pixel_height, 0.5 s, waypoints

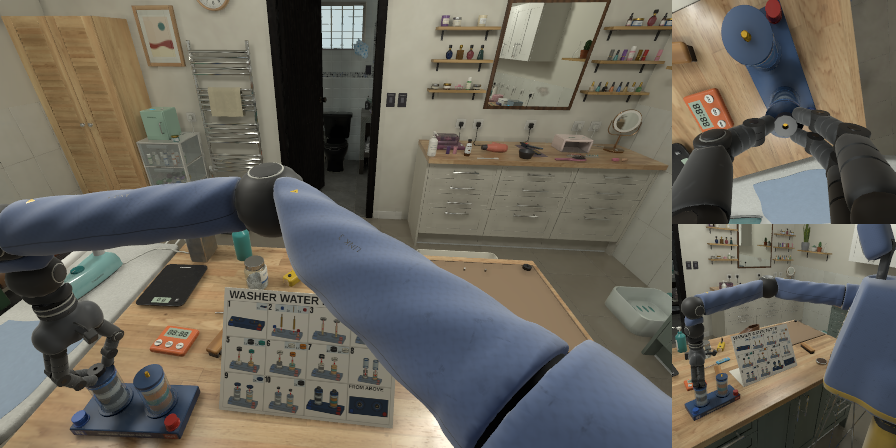R -529 618 418, -1 100 0, -47 0 -88, 19, tips 0 -22 176, 15 20 177, -15 19 178. Base. Camera 778, 0 51 86, 100 0 0

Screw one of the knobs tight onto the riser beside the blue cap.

R095367160499606500485t500511496i500492497m500492497 B500500500
